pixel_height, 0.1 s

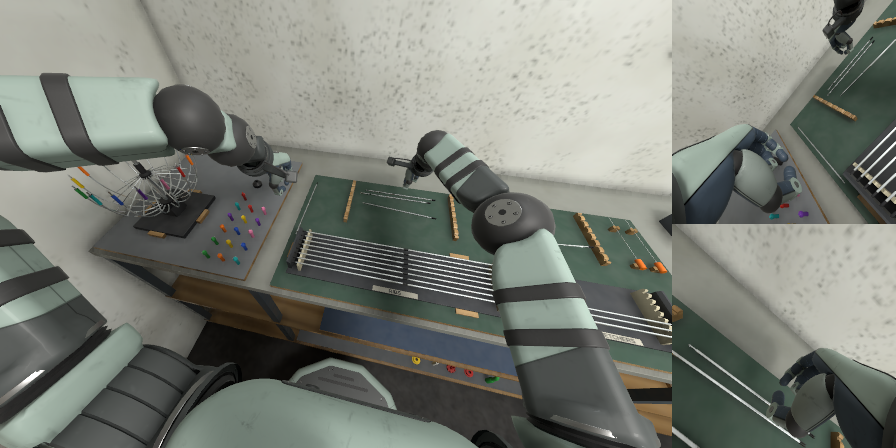R 224 497 547, -14 99 -4, 33 8 94, 3, tips 14 28 90, 15 50 92, 6 36 62, -8 34 55. L -117 353 379, 0 100 0, -21 0 -98, 2, tips 14 -29 91, 15 -51 92, 5 -37 62, -8 -34 55. Base. Head 12 52. Camera 557, 0 79 61, 100 0 0

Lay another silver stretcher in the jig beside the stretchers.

R404184060500500500499t500500500i500499500m500500499r500500500 L284187204500500500501t500500500i500500500m500500500r500500500 B500500500
